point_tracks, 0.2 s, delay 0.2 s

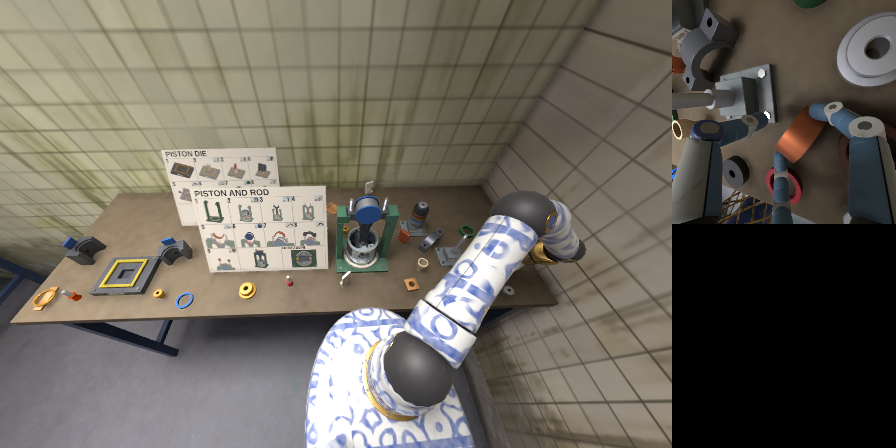R 513 144 816, -40 31 86, 68 73 6, 60, tips 0 -29 145, 39 17 146, -38 17 146. Base. Camera 752, 0 -63 -77
0: (511.5, 256.5, 0.712)
1: (468.8, 254.6, 0.814)
2: (483.0, 270.3, 0.818)
3: (0.000, -0.029, 0.145)
4: (0.039, 0.017, 0.146)
5: (-0.038, 0.017, 0.146)
base: (0.000, 0.000, 0.000)

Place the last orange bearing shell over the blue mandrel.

0: (505.9, 260.0, 0.704)
1: (468.1, 254.7, 0.817)
2: (477.8, 270.4, 0.814)
4: (0.026, 0.015, 0.144)
5: (-0.026, 0.015, 0.144)
